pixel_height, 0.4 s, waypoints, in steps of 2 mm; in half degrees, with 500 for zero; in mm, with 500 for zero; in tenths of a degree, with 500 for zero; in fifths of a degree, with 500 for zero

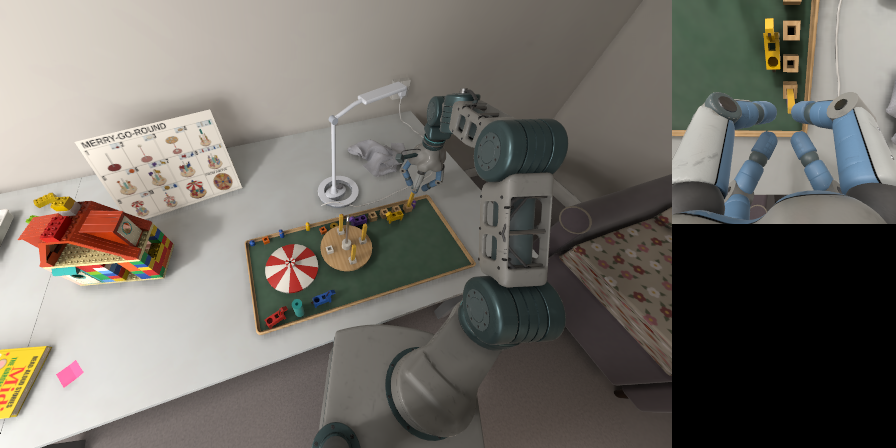R 272 629 602, -1 100 -1, 46 1 89, 29, tips 0 -24 157, 24 0 157, 0 24 158, -24 0 157. Base. Head 8 55. Camera 1525, 0 82 57, 100 0 0

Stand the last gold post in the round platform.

R417186433502500500500t500501499i500500500m500500500r501500500
